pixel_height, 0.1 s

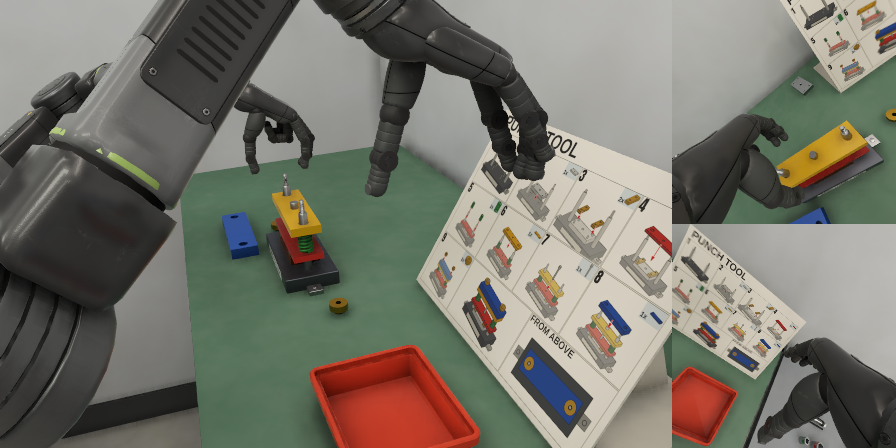R 77 155 444, 0 100 0, 96 0 26, 96, tips 15 -12 123, 21 106 124, 4 106 125, -13 107 122, -28 104 102. L -119 300 957, -1 100 0, -97 -1 -26, 68, tips 15 -5 124, 23 -88 126, 6 -88 126, -10 -40 66, -21 -39 59. Base. Camera 483, -3 40 92, 100 7 0

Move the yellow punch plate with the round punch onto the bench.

R447169327500500500500 L290182151500500499501t500501500i500500500m500499500r500500500l500500500 B500500500
